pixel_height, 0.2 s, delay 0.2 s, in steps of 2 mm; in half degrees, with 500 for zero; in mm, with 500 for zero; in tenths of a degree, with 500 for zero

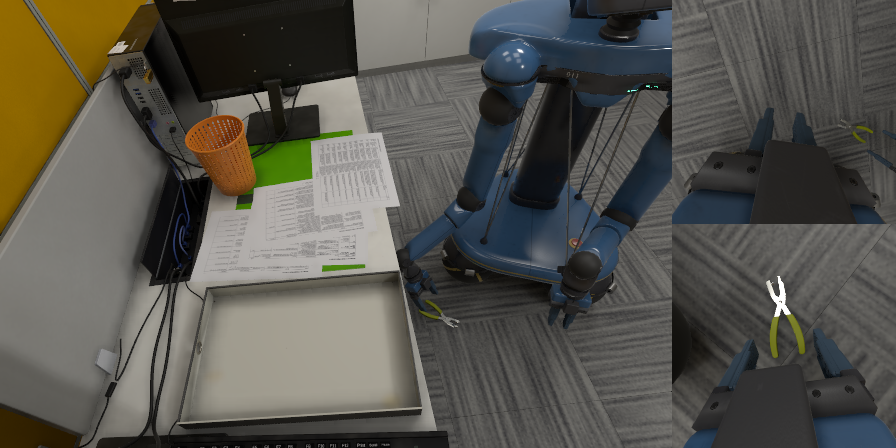R 210 1356 713, 41 85 -32, -61 0 -79, 80. L 547 1131 499, -10 96 -28, -94 0 33, 30. Base. Camera 1436, -9 76 64, 99 11 0

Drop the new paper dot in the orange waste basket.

R427300035500501500500 L557320152
